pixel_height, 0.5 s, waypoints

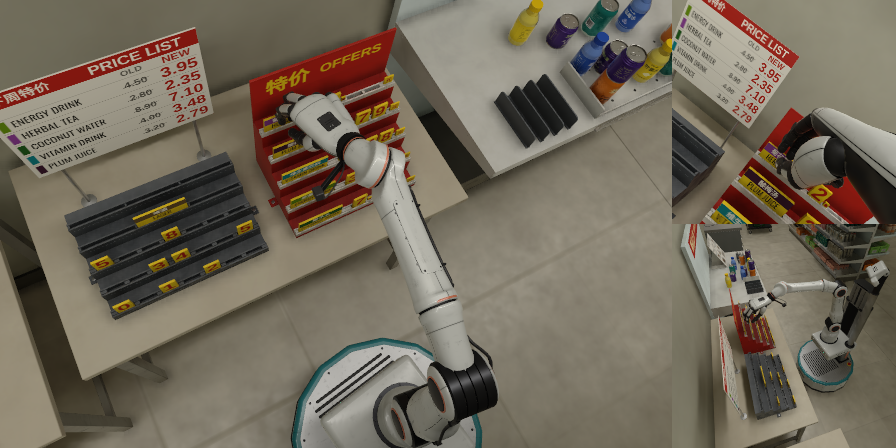R 7 1063 625, -27 90 33, -55 -43 72, 11, tips 24 70 172, 30 104 179, 6 100 178, -13 47 96, -28 47 89. Base. Camera 1353, 9 93 36, 100 -9 0

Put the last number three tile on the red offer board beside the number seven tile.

R228193233498505498499t500500500i500501500m500500500r499500500l501500500 B500500500
